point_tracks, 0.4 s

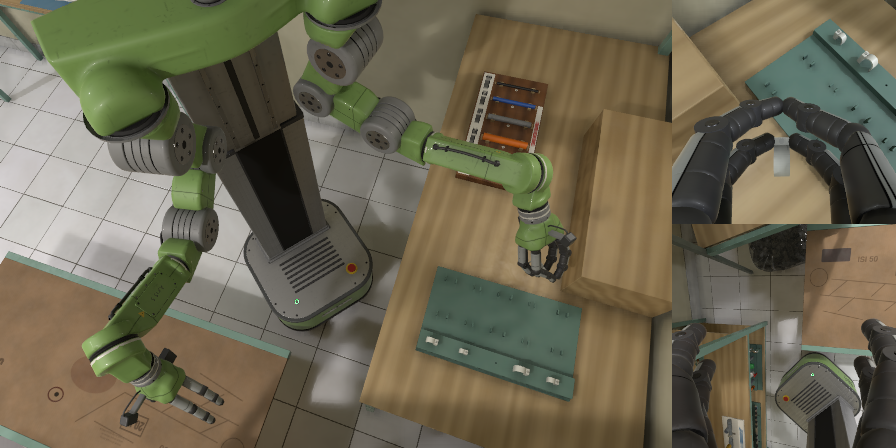R -313 362 913, 20 63 75, -92 -14 37, 126, tips 18 -74 147, 18 74 147, -18 74 147, -18 -74 147. L 466 106 972, 38 81 44, -86 49 -16, 0, tips 18 5 146, 18 -8 146, -18 -15 146, -18 12 147. Base. Camera 1094, -7 -41 -91
0: (154.2, 376.6, 0.823)
1: (212.6, 408.5, 0.886)
2: (156.4, 388.2, 0.940)
3: (0.018, -0.074, 0.147)
4: (0.018, 0.074, 0.147)
5: (-0.018, 0.074, 0.147)
6: (-0.018, -0.074, 0.147)
10: (536.8, 227.0, 0.920)
11: (543.0, 273.4, 0.971)
12: (550.1, 268.8, 0.974)
13: (0.018, 0.005, 0.146)
14: (0.018, -0.008, 0.146)
15: (-0.018, -0.015, 0.146)
16: (-0.018, 0.012, 0.147)
base: (0.000, 0.000, 0.000)

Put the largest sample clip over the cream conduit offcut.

0: (154.2, 376.8, 0.823)
1: (212.6, 408.7, 0.886)
2: (156.4, 388.4, 0.940)
10: (541.2, 182.6, 0.962)
11: (537.3, 231.6, 1.013)
12: (545.6, 229.5, 1.014)
13: (0.018, 0.002, 0.145)
14: (0.018, -0.004, 0.144)
15: (-0.018, -0.009, 0.144)
16: (-0.018, 0.006, 0.145)
